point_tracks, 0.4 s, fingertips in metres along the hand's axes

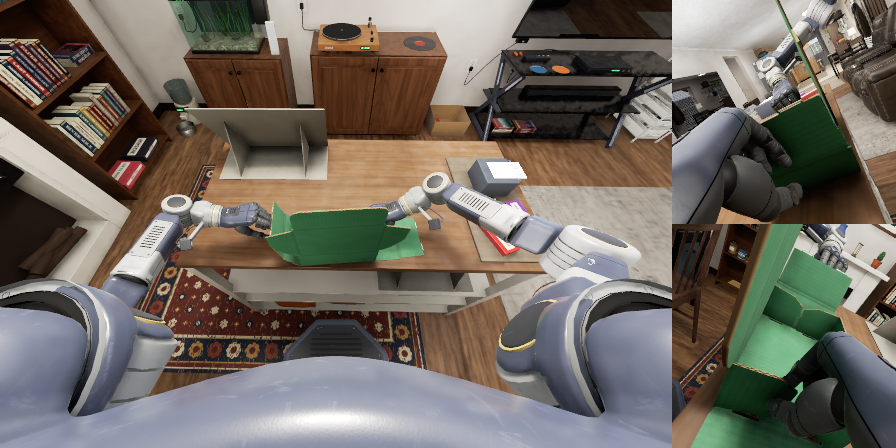R 107 42 698, -27 68 68, -96 -15 -23, 0, tips 17 39 124, 17 51 125, 6 45 62, -10 43 56, -21 42 51. L -190 30 656, 61 49 63, -79 45 42, 8, tips 15 -30 125, 15 -64 126, 7 -43 75, -10 -40 66, -21 -39 60. Base. Head 0 60. Camera 1484, 0 -52 -86
0: (385.7, 208.5, 0.617)
1: (372.4, 237.0, 0.701)
2: (366.5, 236.1, 0.696)
3 thumb: (0.017, 0.039, 0.124)
4 index: (0.017, 0.051, 0.125)
5 middle: (0.006, 0.045, 0.062)
6 ring: (-0.010, 0.043, 0.056)
7 little: (-0.021, 0.042, 0.051)
10: (233.2, 211.8, 0.581)
11: (266.6, 235.3, 0.662)
12: (273.1, 231.1, 0.651)
13 thumb: (0.015, -0.030, 0.125)
14 index: (0.015, -0.064, 0.126)
15 middle: (0.007, -0.043, 0.075)
16 ring: (-0.010, -0.040, 0.066)
17 little: (-0.021, -0.039, 0.060)
base: (0.000, 0.000, 0.000)
head: (0.001, 1.047)

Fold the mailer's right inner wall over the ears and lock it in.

0: (385.1, 210.3, 0.627)
1: (372.3, 238.7, 0.709)
2: (366.4, 237.8, 0.705)
3 thumb: (0.019, 0.069, 0.110)
4 index: (0.023, 0.023, 0.109)
5 middle: (0.006, 0.045, 0.063)
7 little: (-0.022, 0.042, 0.052)
10: (252.1, 208.3, 0.571)
11: (282.9, 232.9, 0.653)
12: (290.0, 228.8, 0.641)
head: (0.004, 1.046)
